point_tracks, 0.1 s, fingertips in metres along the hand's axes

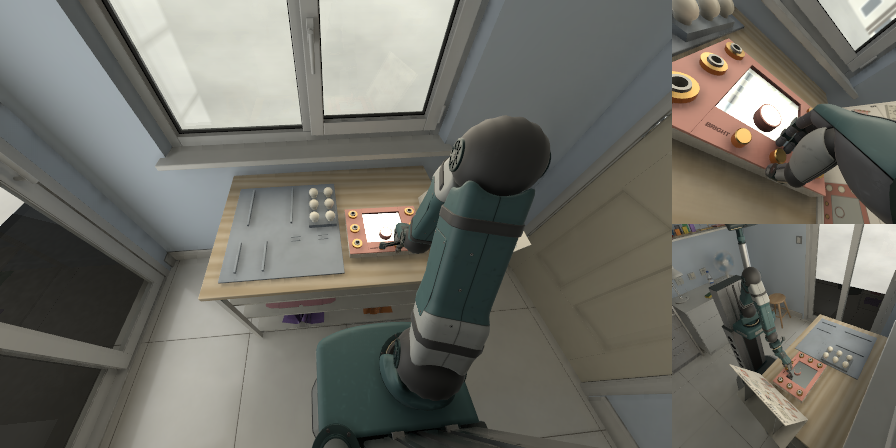R 229 76 850, 3 60 80, 16 -79 59, 28, tips 15 25 124, 22 69 125, 4 69 125. Base. Head -5 52. Camera 1528, 0 -62 -79
0: (403.3, 224.1, 0.754)
1: (396.5, 248.9, 0.836)
2: (396.6, 238.0, 0.864)
3 thumb: (0.015, 0.025, 0.124)
4 index: (0.022, 0.069, 0.125)
5 middle: (0.004, 0.069, 0.125)
base: (0.000, 0.000, 0.000)
head: (-0.090, 0.906)

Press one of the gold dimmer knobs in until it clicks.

0: (403.3, 224.1, 0.754)
1: (396.5, 249.0, 0.836)
2: (396.6, 237.9, 0.865)
3 thumb: (0.015, 0.024, 0.124)
4 index: (0.022, 0.068, 0.125)
5 middle: (0.004, 0.070, 0.125)
base: (0.000, 0.000, -0.001)
